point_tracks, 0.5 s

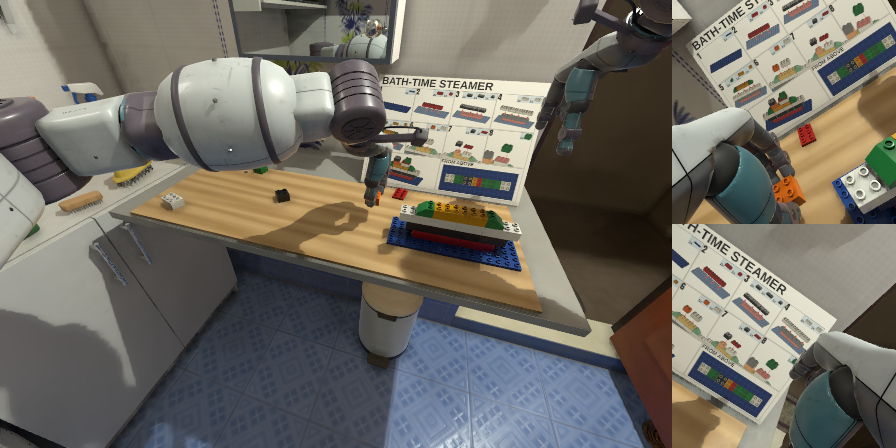R 423 -178 514, 0 79 61, 30 -58 76, 85, tips 21 -14 152, 22 130 152, 9 55 93. L 85 -71 597, 1 76 65, -31 62 -72, 26, tips 22 -33 153, 33 -80 154, 9 -79 154. Base. Head 11 38. Camera 386, 0 -79 -61
0: (587.6, 59.7, 0.441)
1: (561.4, 141.0, 0.474)
2: (543.6, 123.7, 0.554)
3: (0.021, -0.014, 0.152)
4: (0.022, 0.130, 0.152)
5: (0.009, 0.055, 0.093)
10: (377.2, 141.0, 0.518)
11: (370.2, 197.4, 0.580)
12: (374.4, 186.5, 0.613)
13: (0.022, -0.033, 0.153)
14: (0.033, -0.080, 0.154)
15: (0.009, -0.079, 0.154)
base: (0.000, 0.000, 0.000)
head: (0.198, 0.660)

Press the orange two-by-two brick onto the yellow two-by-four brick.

0: (587.8, 59.9, 0.441)
1: (561.5, 141.1, 0.474)
2: (543.8, 123.8, 0.554)
10: (434.2, 112.8, 0.436)
11: (419.1, 180.0, 0.503)
12: (420.3, 172.4, 0.525)
13: (0.025, -0.068, 0.141)
14: (0.031, -0.064, 0.149)
15: (0.008, -0.061, 0.147)
